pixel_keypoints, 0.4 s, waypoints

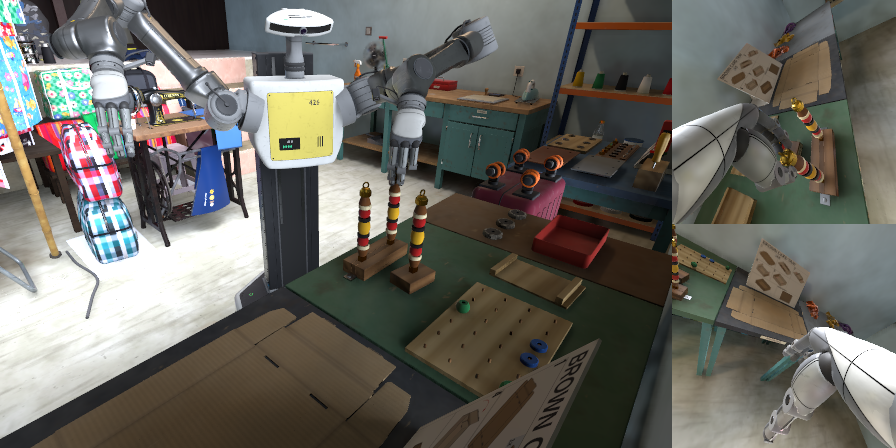R -448 -174 847, -1 89 45, 35 42 -84, 104, tips 9 -10 133, 25 112 135, 7 113 135, -11 113 131. L 140 -110 897, -1 89 46, 19 -45 87, 27, tips 15 -29 134, 26 -73 135, 6 -72 135, -11 -43 70. Base. Camera 1305, 1 -90 -44

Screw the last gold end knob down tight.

R280292500296368500290390500t500500500 L564349500553424491567430507t500500500i500500500m500501500r500500501 B500500500
